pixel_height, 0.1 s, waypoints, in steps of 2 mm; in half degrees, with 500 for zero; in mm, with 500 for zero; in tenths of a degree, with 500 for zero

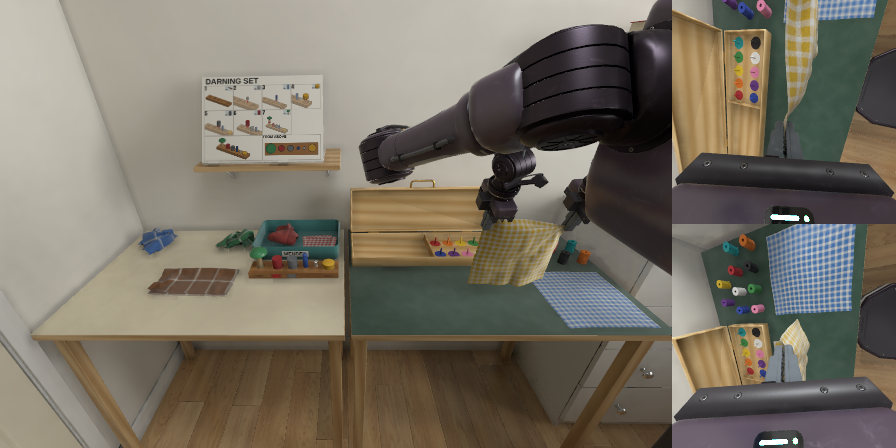R 618 413 726, 7 93 37, -3 37 -93, 2. L 399 409 732, 8 93 37, 1 37 -93, 2. Base. Camera 1482, -1 48 88, 100 2 0

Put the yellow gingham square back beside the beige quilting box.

R572236529493500501503 L487232535493502501498 B500500500
